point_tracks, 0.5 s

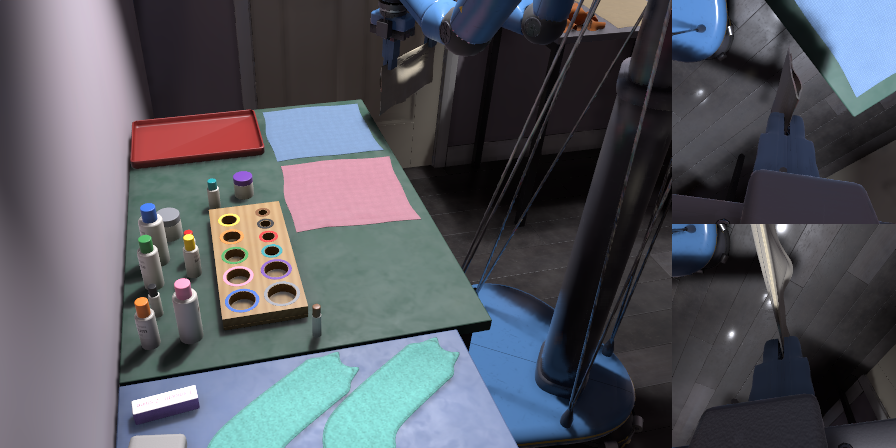R 247 -477 1677, -1 80 60, -80 -36 47, 2. L 132 -390 1557, 0 80 60, -80 -37 48, 2. Base. Camera 1565, 1 -80 -60
0: (434.1, -6.5, 1.605)
1: (433.3, 41.1, 1.671)
2: (425.9, 39.2, 1.682)
10: (392.2, 12.9, 1.484)
11: (385.5, 61.0, 1.562)
12: (393.2, 63.2, 1.551)
base: (0.000, 0.000, 0.000)

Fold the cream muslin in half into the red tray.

0: (433.8, -6.5, 1.605)
1: (432.7, 41.0, 1.672)
2: (426.0, 39.3, 1.682)
10: (391.8, 12.9, 1.484)
11: (385.5, 61.1, 1.562)
12: (392.6, 63.2, 1.552)
base: (0.076, -0.018, 0.002)
